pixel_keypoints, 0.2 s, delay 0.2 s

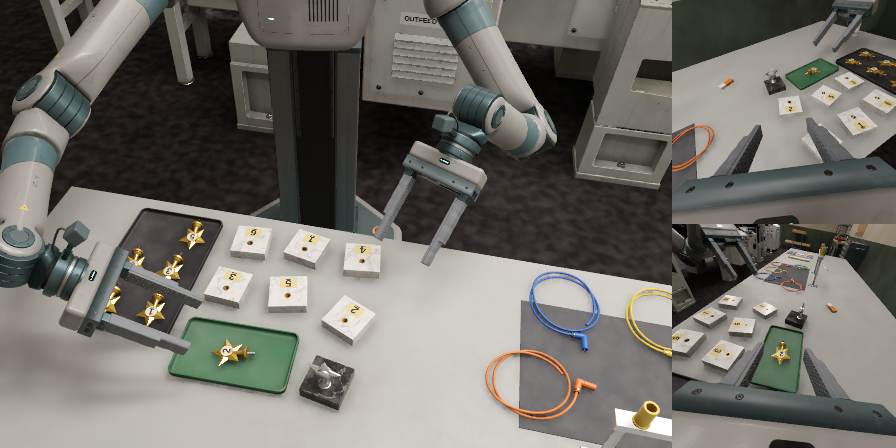R -224 149 915, 85 41 33, -7 71 -70, 73. L 114 36 1013, -48 88 0, -79 -44 42, 82. Camera 1696, 0 -70 -71

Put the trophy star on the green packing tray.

R259577473344593484327670483 L601436500
